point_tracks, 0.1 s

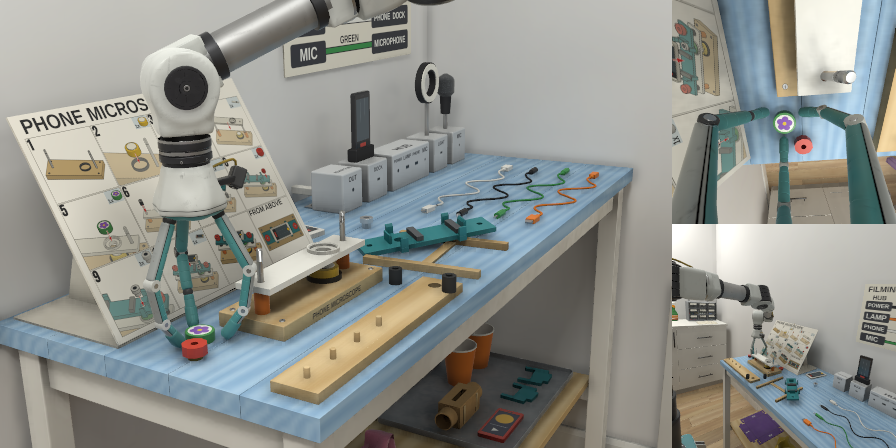R -163 125 1010, 3 96 28, 40 24 -88, 51, tips 0 -32 199, 28 16 200, -28 16 199. Base. Camera 412, -3 -96 -28
0: (191.0, 231.6, 0.977)
1: (191.3, 317.5, 1.042)
2: (206.6, 338.5, 0.979)
3: (0.000, -0.032, 0.199)
4: (0.028, 0.016, 0.200)
5: (-0.028, 0.016, 0.199)
base: (0.000, 0.000, 0.000)

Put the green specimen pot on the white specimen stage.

0: (191.3, 232.8, 0.978)
1: (191.5, 318.5, 1.042)
2: (206.8, 339.4, 0.980)
3: (0.000, -0.031, 0.199)
4: (0.027, 0.016, 0.199)
